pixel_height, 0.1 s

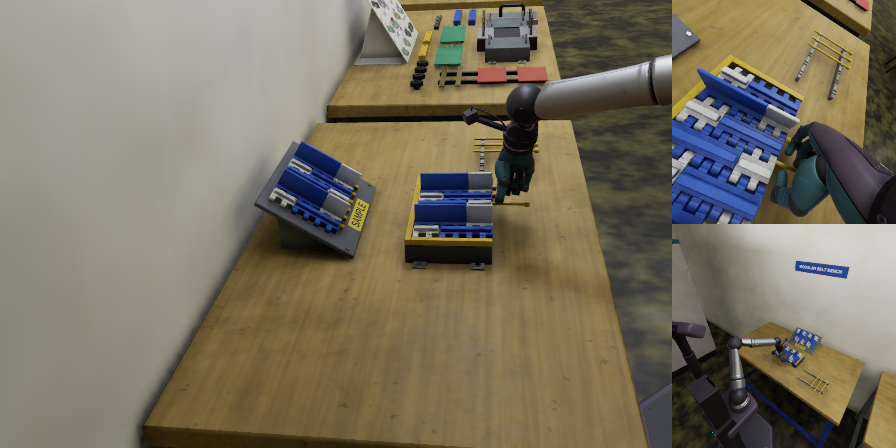R 280 722 1461, -24 92 -30, 20 35 92, 12, tips 17 29 106, 17 68 107, 6 43 70, -10 41 62, -22 40 55. Base. Camera 766, -3 45 89, 100 8 0

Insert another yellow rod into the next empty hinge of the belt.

R513200057500500506501t500500500i500502500m500501504r500500502l500499504 B500500500
